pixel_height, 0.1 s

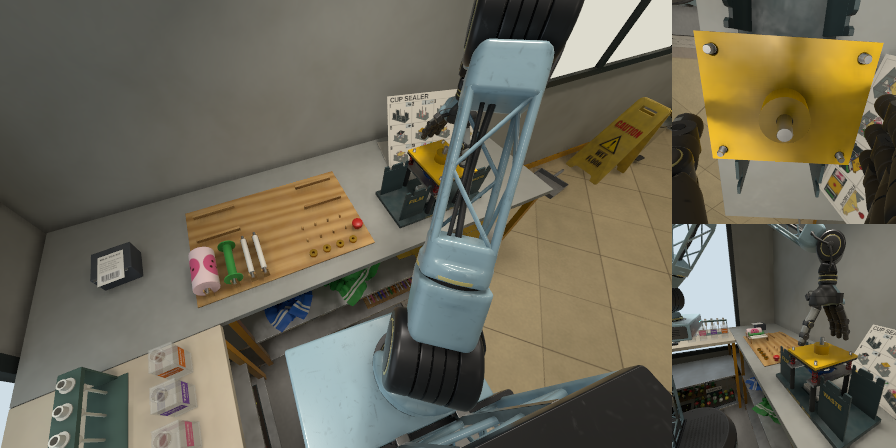R 390 626 812, 1 100 0, -41 1 91, 152, tips 0 -90 177, 30 91 178, 0 90 178, -30 91 178. Base. Head -19 53. Camera 887, 0 80 60, 100 0 0

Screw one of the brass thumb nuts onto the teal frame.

R446145264t500497499i500500500m500501500r500499500
